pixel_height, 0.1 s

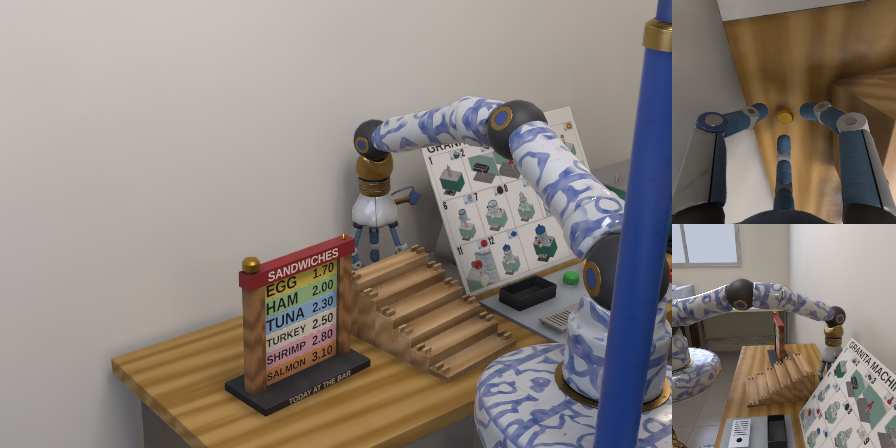R 86 807 1761, 4 100 3, 2 3 -100, 43, tips 0 -30 147, 25 15 147, -26 15 147. Base. Camera 865, 0 38 92, 100 -1 0

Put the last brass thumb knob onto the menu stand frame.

R369266051496503504501t500500500i500500500m500500500 B500500500
